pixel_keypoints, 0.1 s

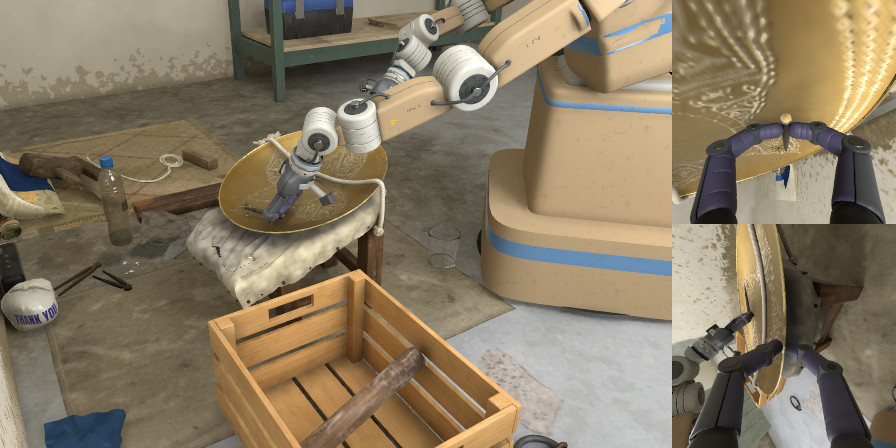R 55 -196 1321, -52 84 -12, 48 41 77, 0, tips 0 -10 146, 0 5 146. L -122 -15 1193, -40 64 66, -49 46 -74, 4, tips 0 13 129, 0 -8 130. Camera 807, 0 -88 -48

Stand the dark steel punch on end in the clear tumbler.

R550306501521366499526375503t500511495i500493497 L461425499438488501442482497t500499499i500502499
